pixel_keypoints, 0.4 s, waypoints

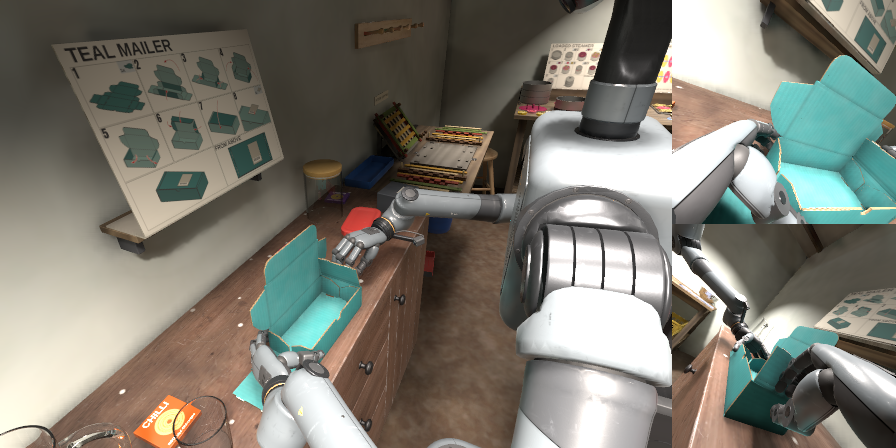R 32 123 911, -46 89 3, -61 -30 -74, 17, tips 16 29 123, 25 60 123, 6 65 124, -14 65 121. L -89 247 759, 39 -6 92, 90 21 -37, 96, tips 16 14 120, 30 -111 120, 6 -111 123, -18 -109 119. Base. Camera 626, -4 -87 -49

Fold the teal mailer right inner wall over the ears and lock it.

R525510480514579497502578474t500493500i502524502m500508500r500507500 L423713503480690505434664501t502484503i507514504m499510501r492504501 B500500500
